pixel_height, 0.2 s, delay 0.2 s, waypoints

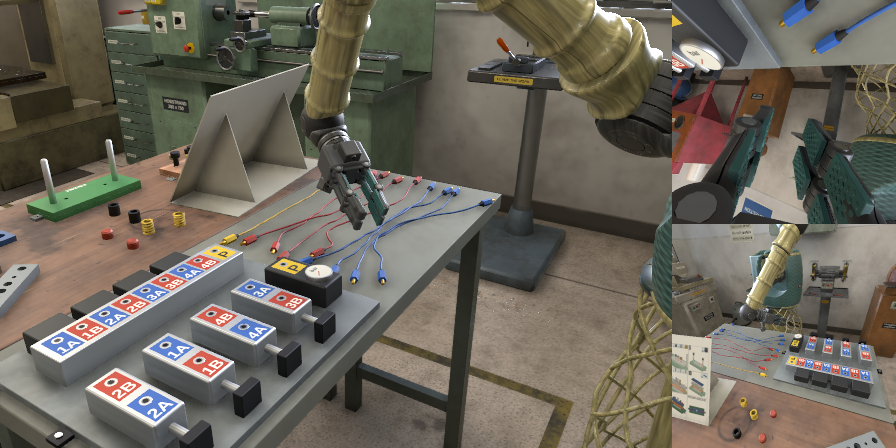R 53 411 937, 36 50 -78, 91 1 42, 32. Camera 548, 0 42 91, 100 1 0

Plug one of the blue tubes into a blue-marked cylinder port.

R375224104484531495499
